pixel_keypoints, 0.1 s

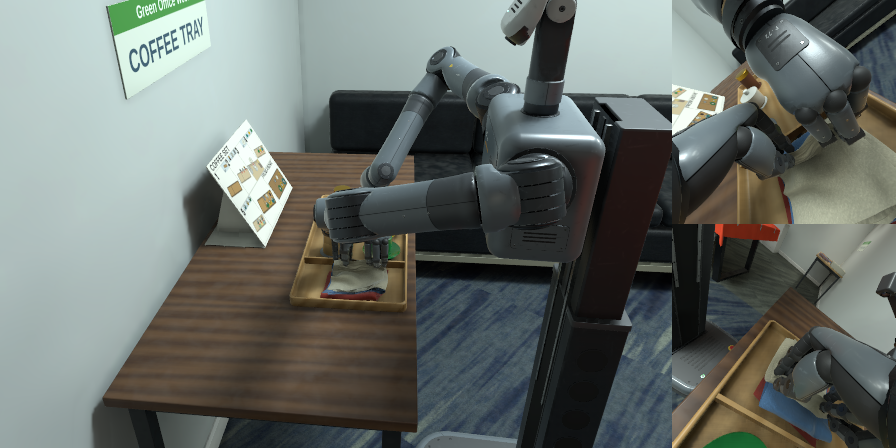R 123 98 1467, 7 87 48, -12 49 -86, 4, tips 17 36 123, 24 54 125, 6 59 125, -13 54 122. L 28 94 1477, 7 88 47, -12 48 -87, 3, tips 17 -35 123, 24 -51 125, 6 -58 124, -13 -52 121. Base. Camera 868, -2 -87 -49

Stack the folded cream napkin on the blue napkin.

R543494500545545507544560493t500487500i502517499m500511499r499512499 L506492500509557493511543507t500511501i502481501m500489501r498484500 B500500500
